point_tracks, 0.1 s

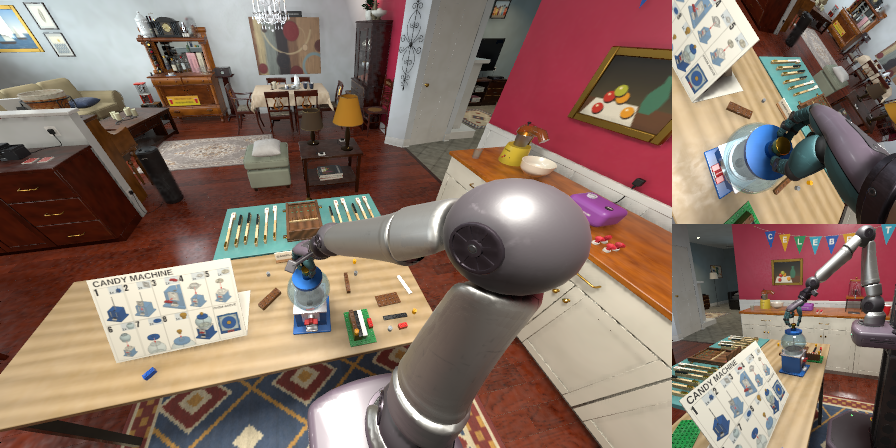R -93 143 700, 1 76 66, -68 -48 56, 31, tips 15 24 124, 23 70 125, 6 70 125, -10 41 65, -21 39 59. Base. Camera 853, 0 -75 -66
0: (301.0, 241.9, 0.622)
1: (310.2, 273.8, 0.686)
2: (300.4, 264.0, 0.715)
3: (0.015, 0.024, 0.124)
4: (0.023, 0.070, 0.125)
5: (0.006, 0.070, 0.125)
6: (-0.010, 0.041, 0.065)
7: (-0.021, 0.039, 0.059)
base: (0.000, 0.000, 0.000)

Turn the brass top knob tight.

0: (300.9, 241.6, 0.621)
1: (311.7, 271.7, 0.691)
2: (298.2, 265.4, 0.709)
3: (0.015, 0.023, 0.124)
5: (0.006, 0.069, 0.125)
6: (-0.010, 0.041, 0.066)
